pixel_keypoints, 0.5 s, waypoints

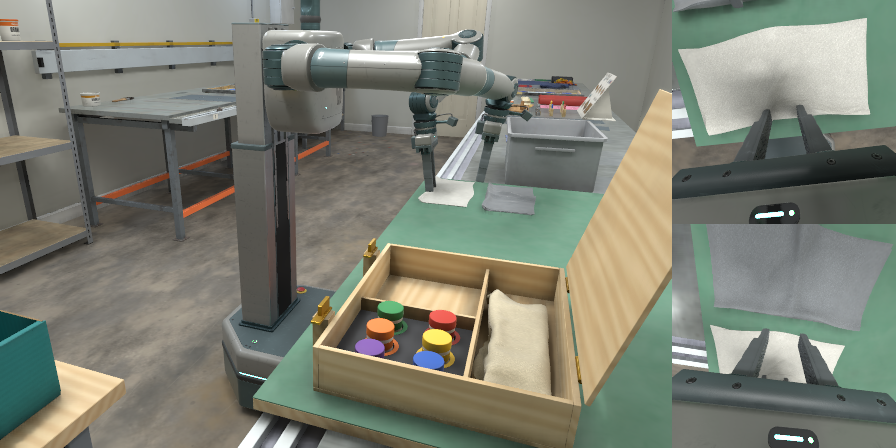R 436 -145 1514, -12 92 38, -32 33 -89, 49. L 296 -120 1576, 14 95 29, -32 32 -89, 42. Base. Camera 447, 1 -94 -35

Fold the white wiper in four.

R652368501644422501642431501 L590387501591447498594439504 B500500500
